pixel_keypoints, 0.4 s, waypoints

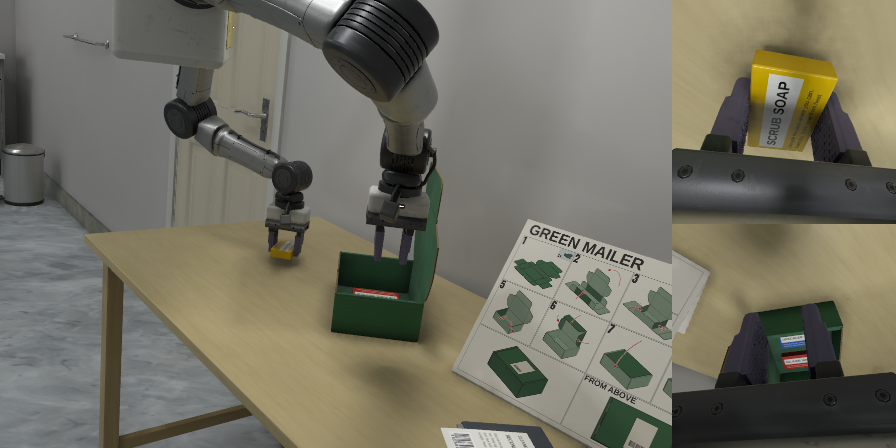R 90 47 1107, -12 96 27, -99 -12 1, 30. L -122 57 1615, -12 96 27, -97 -16 16, 50. Base. Camera 542, 11 -96 -27

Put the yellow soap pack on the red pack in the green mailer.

R564435500 L470429470455499477477508464 B500500500
